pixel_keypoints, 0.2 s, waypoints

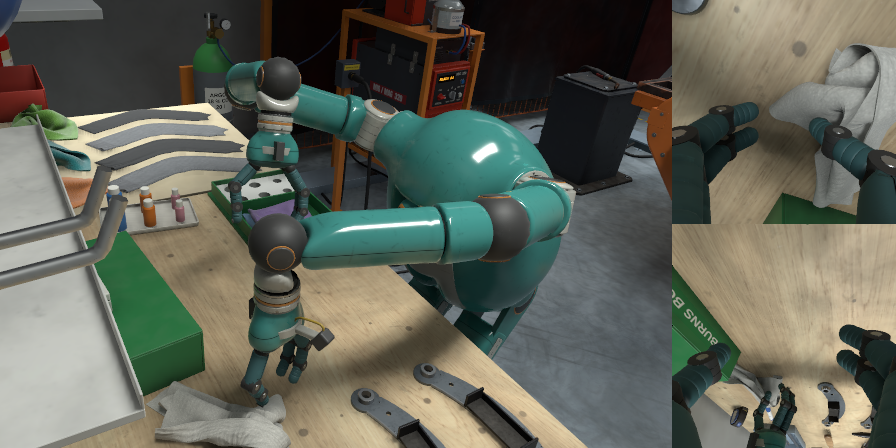R -121 -15 985, -11 98 19, 92 3 38, 89, tips 0 -54 145, 12 53 146, -12 53 147. L -86 226 795, -7 86 50, -53 39 -75, 41, tips 0 30 146, 12 -29 146, -12 -29 146. Base. Camera 654, 7 -86 -51

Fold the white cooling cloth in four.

R437384500402485502459487500t500500500i500500500m500500500 L440638503427755503451719499t500500500i500501501m500501500 B500500500
